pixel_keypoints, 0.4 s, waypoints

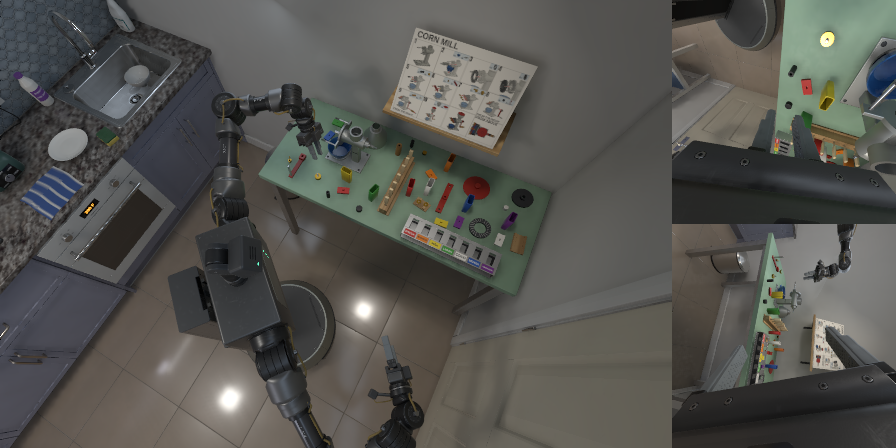R 170 391 1124, -17 -79 59, -28 -54 -80, 110. L -79 -291 1450, 26 70 66, 57 -67 48, 25. Base. Camera 1489, -5 -38 -92

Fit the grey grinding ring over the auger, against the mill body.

R561737500554686500548671500 L466384474480423455473430450 B500500500
